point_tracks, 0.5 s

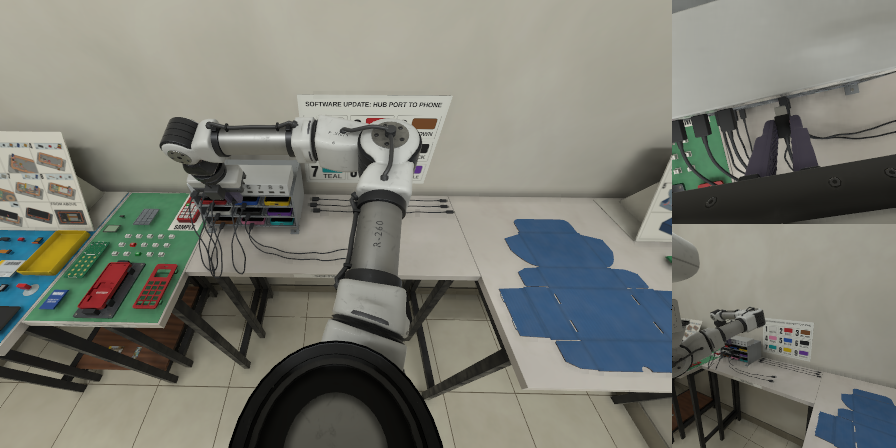R -271 -70 654, 1 36 93, 100 1 -2, 15. Base. Head 0 49. Camera 618, 0 -66 -75
0: (211.7, 172.0, 0.542)
1: (226.8, 196.7, 0.654)
2: (239.8, 196.9, 0.654)
base: (0.000, 0.000, 0.000)
head: (-0.002, 0.850)

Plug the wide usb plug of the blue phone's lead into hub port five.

0: (212.5, 170.5, 0.543)
1: (230.2, 195.5, 0.655)
2: (237.7, 195.6, 0.655)
head: (-0.004, 0.850)
